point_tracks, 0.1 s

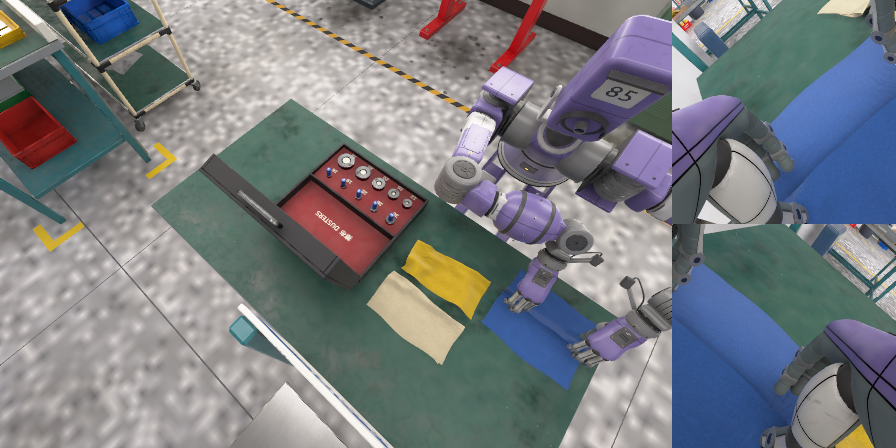R 510 202 886, 1 44 90, -55 75 -37, 38, tips 15 24 125, 21 72 127, 4 81 125, -13 74 123. L 630 307 832, 1 45 89, 80 -54 26, 32, tips 15 -24 125, 21 -71 126, 4 -71 125, -13 -71 122. Base. Camera 919, -1 -45 -89
0: (545.2, 284.2, 0.778)
1: (523.6, 287.5, 0.896)
2: (516.5, 305.0, 0.875)
3: (0.015, 0.024, 0.125)
4: (0.021, 0.072, 0.127)
5: (0.004, 0.081, 0.125)
6: (-0.013, 0.074, 0.123)
10: (613.8, 335.4, 0.725)
11: (584.4, 335.3, 0.839)
12: (572.1, 348.0, 0.825)
13: (0.015, -0.024, 0.125)
14: (0.021, -0.071, 0.126)
15: (0.004, -0.071, 0.125)
16: (-0.013, -0.071, 0.122)
base: (0.000, 0.000, 0.000)

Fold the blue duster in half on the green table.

0: (545.9, 283.9, 0.776)
1: (525.6, 283.9, 0.898)
2: (515.5, 309.1, 0.867)
3: (0.015, 0.008, 0.125)
4: (0.021, 0.086, 0.126)
5: (0.004, 0.087, 0.125)
6: (-0.013, 0.086, 0.122)
10: (615.2, 335.2, 0.721)
11: (588.3, 332.1, 0.839)
12: (569.4, 351.9, 0.817)
13: (0.015, -0.008, 0.125)
14: (0.021, -0.087, 0.126)
15: (0.004, -0.087, 0.125)
16: (-0.013, -0.087, 0.122)
